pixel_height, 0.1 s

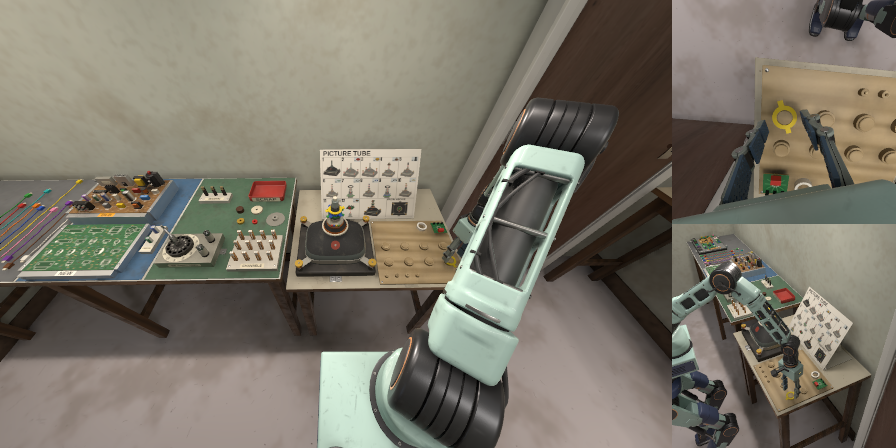R 439 700 460, 0 100 0, -93 -1 -36, 58. Base. Camera 752, 0 75 66, 100 0 0

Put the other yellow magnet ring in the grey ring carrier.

R453254047 B500500500
